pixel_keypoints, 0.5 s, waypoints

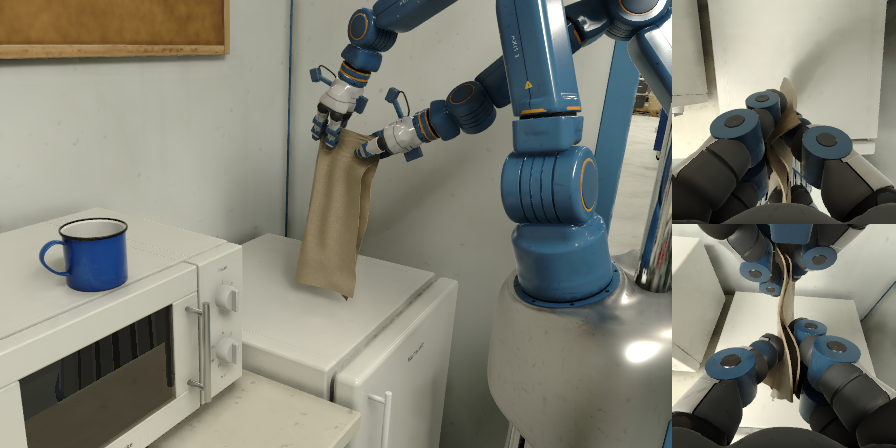R 62 -144 1184, -81 28 52, 46 -25 85, 0, tips 0 -11 118, 15 12 121, -15 10 120. L -14 -180 1215, -38 80 46, 48 -26 84, 0, tips 0 5 116, 19 -7 119, -18 -9 120. Camera 1426, 5 -95 -31

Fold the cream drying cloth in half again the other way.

R581333492530382495534380494t500519486i500483490m500484491 L507282510494368503490370503t500484487i496513492m502516491
